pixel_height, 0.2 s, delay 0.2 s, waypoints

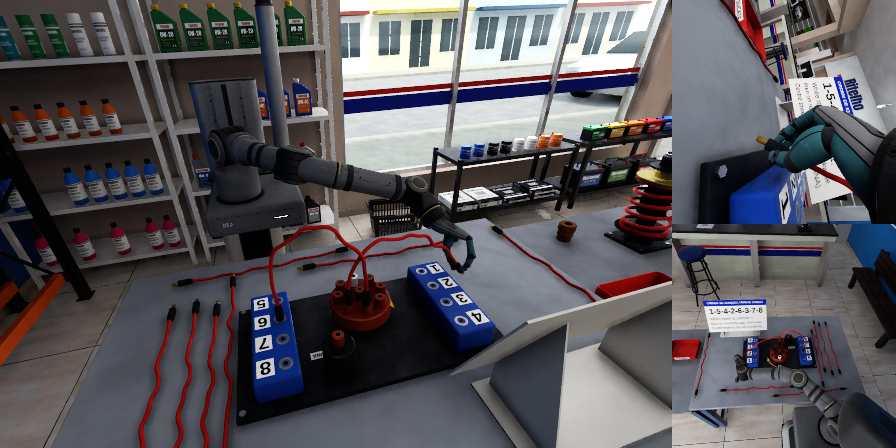R 269 470 620, -4 84 -53, 81 -29 -51, 10, tips 13 28 104, 17 51 105, 4 50 105. Base. Camera 531, -2 48 88, 100 5 0

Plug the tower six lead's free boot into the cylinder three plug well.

R460250106488490511490t502520492i501487495m501493496 B501500500
